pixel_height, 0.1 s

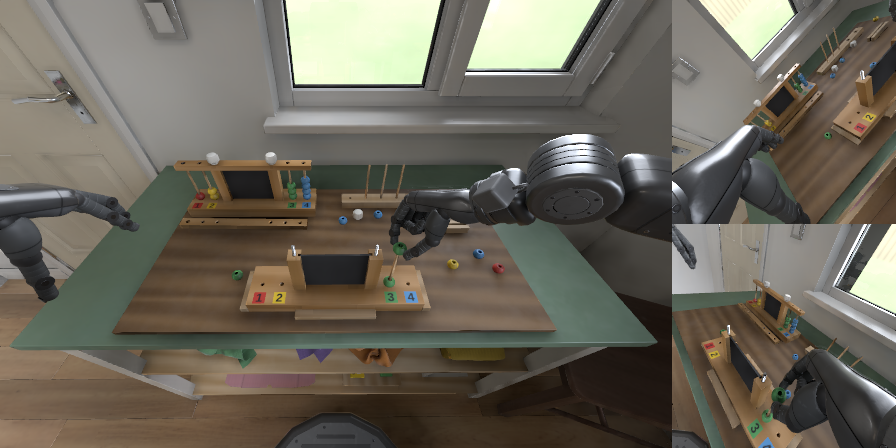R 114 321 257, -32 93 -16, -50 -3 86, 9, tips 15 30 124, 15 63 125, 7 44 67, -10 42 60, -22 41 55. L -333 265 197, 0 100 0, -26 0 -97, 96, tips 15 12 123, 21 -106 124, 4 -106 125, -13 -107 122, -28 -104 102. Base. Head 0 37. Camera 488, 0 72 69, 100 0 0

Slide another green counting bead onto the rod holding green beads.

R399251147500500500491t500504499i501496499m500500500r500500499l501500500 L091253223 B500500500
